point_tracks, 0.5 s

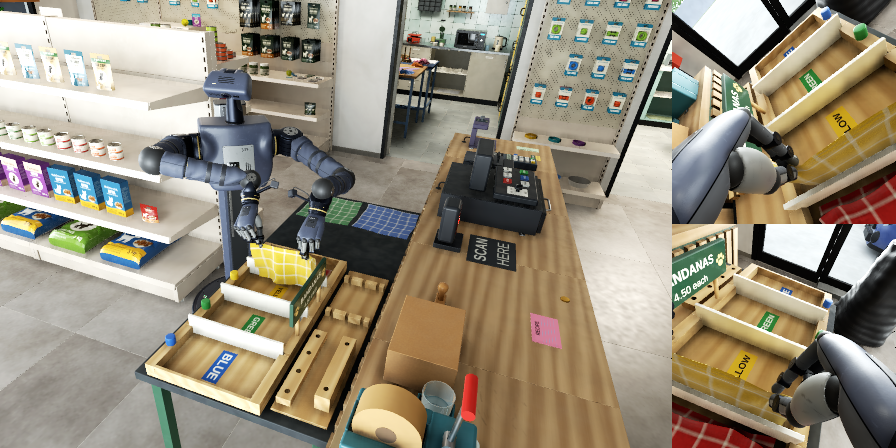R -257 68 1441, 29 89 35, -34 44 -83, 0, tips 15 34 125, 19 47 124, 6 45 63, -10 43 56, -22 42 51. L -99 101 1398, -4 87 48, 33 -45 83, 0, tips 14 -39 125, 23 -50 125, 8 -50 126, -10 -43 56, -22 -42 51. Base. Camera 929, 5 -87 -49
0: (245.2, 211.1, 1.398)
1: (259.8, 241.8, 1.449)
2: (257.0, 244.7, 1.432)
3: (0.015, 0.034, 0.125)
4: (0.019, 0.047, 0.124)
5: (0.006, 0.045, 0.063)
6: (-0.010, 0.043, 0.056)
7: (-0.022, 0.042, 0.051)
10: (305.0, 221.9, 1.339)
11: (305.9, 252.6, 1.406)
12: (303.5, 255.7, 1.389)
13: (0.014, -0.039, 0.125)
14: (0.023, -0.050, 0.125)
15: (0.008, -0.050, 0.126)
16: (-0.010, -0.043, 0.056)
17: (-0.022, -0.042, 0.051)
base: (0.000, 0.000, 0.000)

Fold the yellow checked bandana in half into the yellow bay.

0: (242.2, 215.1, 1.383)
1: (257.1, 245.9, 1.434)
2: (254.0, 249.0, 1.417)
3: (0.016, 0.046, 0.121)
4: (0.019, 0.037, 0.120)
6: (-0.010, 0.043, 0.055)
10: (302.2, 225.9, 1.325)
11: (303.3, 256.8, 1.391)
12: (300.9, 260.0, 1.374)
13: (0.018, -0.066, 0.114)
14: (0.020, -0.037, 0.120)
15: (0.005, -0.037, 0.119)
17: (-0.021, -0.041, 0.051)
